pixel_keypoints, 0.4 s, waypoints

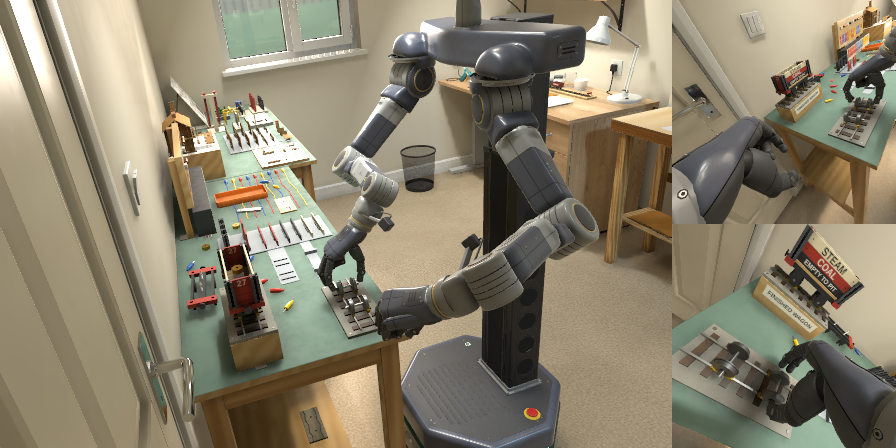R 23 137 1254, 12 89 44, -95 23 -21, 56, tips 15 11 125, 24 82 126, 7 82 125, -10 41 60, -22 41 54. L 108 186 924, -5 68 74, 97 22 -14, 18, tips 15 -24 124, 15 -69 125, 6 -43 74, -10 -40 66, -22 -39 60. Base. Camera 719, -11 -89 -43

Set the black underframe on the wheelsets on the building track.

R503514498524573499491586497t500500500i500501500m500501500r500500505l500499504 L569594501569657501550651500t500500500i500500499m500500500r500500500l500500500 B500501500
